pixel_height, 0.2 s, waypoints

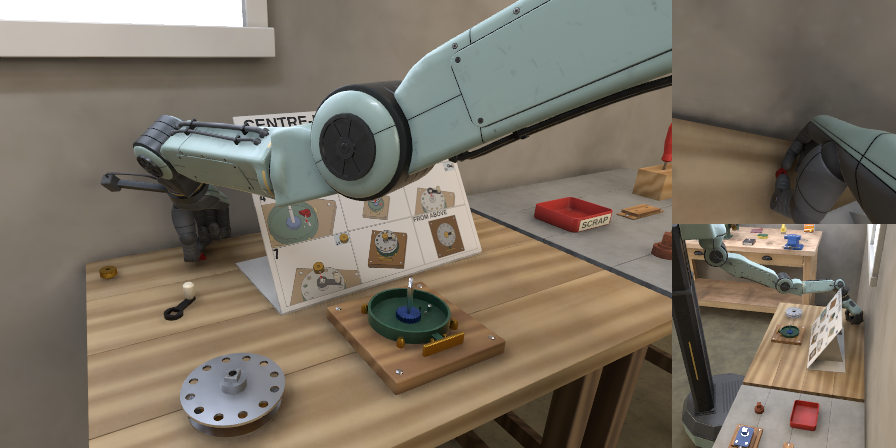R -245 361 746, 0 100 2, 5 -2 100, 2, tips 22 39 129, 24 68 132, 8 52 90, -13 49 80. Base. Camera 365, 0 37 93, 100 -1 0

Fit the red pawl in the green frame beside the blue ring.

R200255003500500500498t501504497i501496497m500499496r500500496 B500500500
